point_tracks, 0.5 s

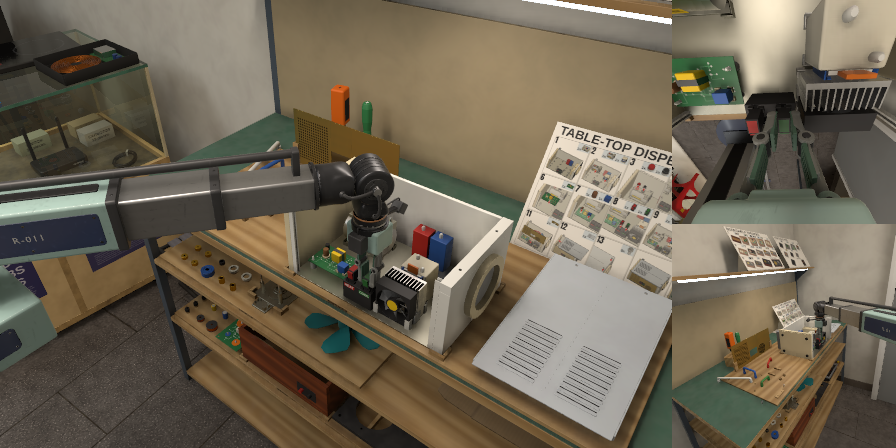R 66 103 1089, 3 80 60, 77 37 -52, 15. Base. Camera 829, -2 -80 -60
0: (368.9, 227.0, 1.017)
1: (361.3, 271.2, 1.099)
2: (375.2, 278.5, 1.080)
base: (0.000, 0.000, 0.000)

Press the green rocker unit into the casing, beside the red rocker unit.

0: (368.5, 226.3, 1.017)
1: (358.0, 269.1, 1.102)
2: (378.0, 279.4, 1.077)
